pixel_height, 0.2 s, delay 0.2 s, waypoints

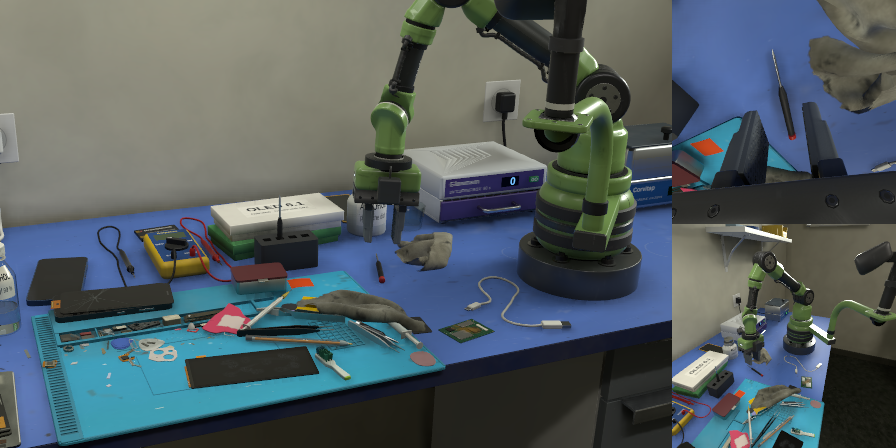R 79 473 1256, -5 100 -6, 100 5 4, 32. Camera 529, 1 34 94, 100 -2 0

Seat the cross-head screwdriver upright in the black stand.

R381234052500500500497
